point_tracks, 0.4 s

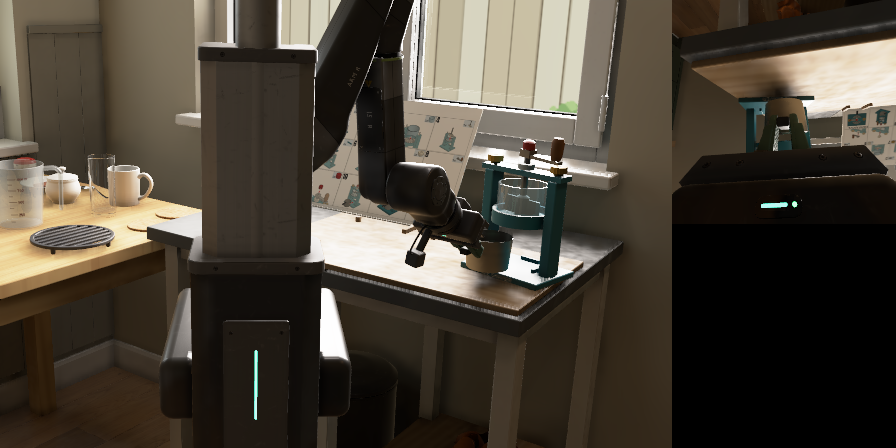R 234 43 1426, 48 43 76, -78 -19 59, 15. Base. Camera 505, 3 -96 -27
0: (443.7, 217.3, 1.334)
1: (478.7, 249.7, 1.416)
2: (460.8, 245.5, 1.437)
base: (0.000, 0.000, 0.000)

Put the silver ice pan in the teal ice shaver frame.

0: (447.9, 214.4, 1.364)
1: (484.5, 247.3, 1.439)
2: (475.4, 244.7, 1.453)
